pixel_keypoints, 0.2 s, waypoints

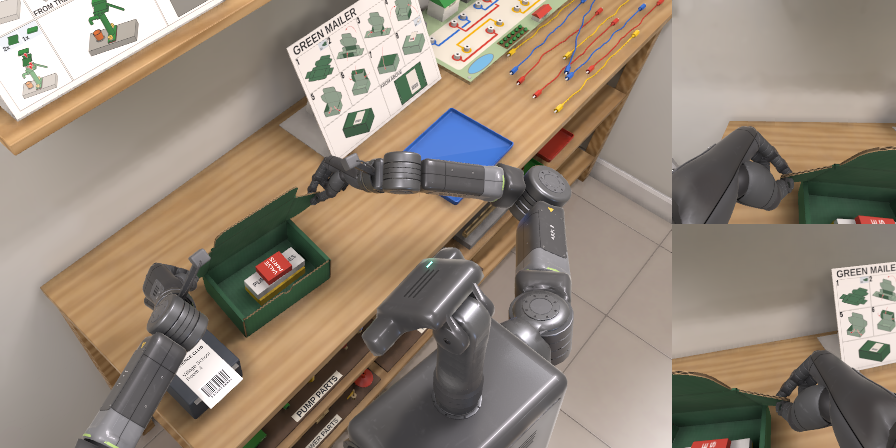R -47 -54 1340, -62 62 48, -33 -77 55, 0, tips 11 42 123, 17 52 125, 7 45 63, -10 42 56, -22 42 51. L -270 97 1224, 29 0 96, 88 40 -27, 0, tips 13 -40 123, 17 -51 125, 6 -45 63, -10 -43 56, -22 -41 51. Base. Camera 2018, 2 -59 -81

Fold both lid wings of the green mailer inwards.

R511414493477481491472466494t513532482i506472483m500499500r500501499l501499501 L331585502370581502362574502t507469484i506530482m500500500r500500500l500500500 B500500500
